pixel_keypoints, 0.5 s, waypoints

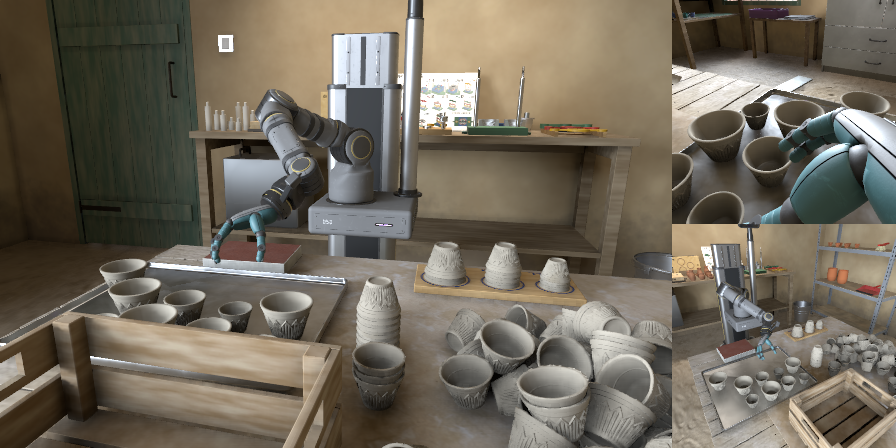R -176 57 834, -5 86 -51, -100 -2 6, 67, tips 13 0 105, 18 80 106, 3 79 105. Base. Camera 379, 0 -97 -25

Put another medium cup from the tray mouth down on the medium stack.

R394507534387583504344573534t500500500i500500500m500500500 B500500500
